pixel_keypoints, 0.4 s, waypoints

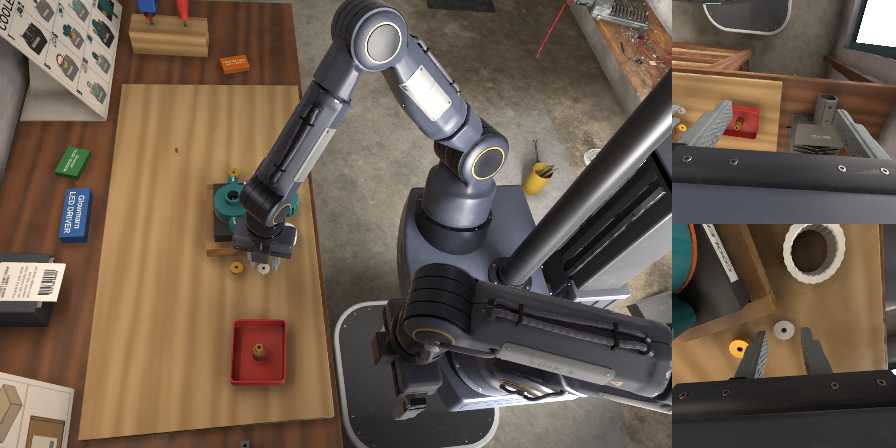R -147 77 1075, -13 52 84, 98 18 4, 35. L 80 201 734, -12 52 84, 12 85 -51, 110. Base. Camera 1013, 12 -52 -84

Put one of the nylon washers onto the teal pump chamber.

R428518518414558516440565516 L578670500565786500549648500 B500500500
